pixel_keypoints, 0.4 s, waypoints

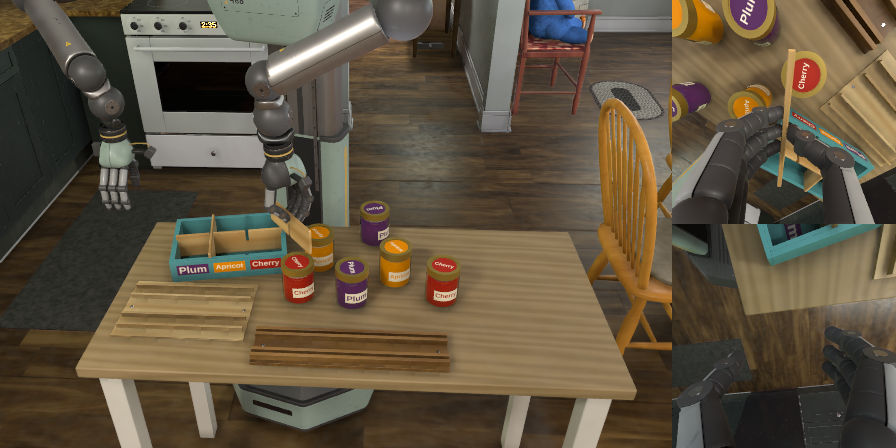R -513 -77 1526, 2 84 54, -11 54 -83, 91, tips 0 -55 145, 23 54 146, 0 53 147, -23 54 147. L -100 -21 1347, 10 81 58, -83 39 -40, 0, tips 0 10 144, 23 -7 146, 0 -7 146, -23 -8 146. Base. Camera 1703, -2 -84 -55

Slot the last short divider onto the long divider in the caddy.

R282386500300434502282470498t500500500i500500500m500500500r500500500 L399390566405460563416456559t500470480i500517492m500516492r500516492 B500500500
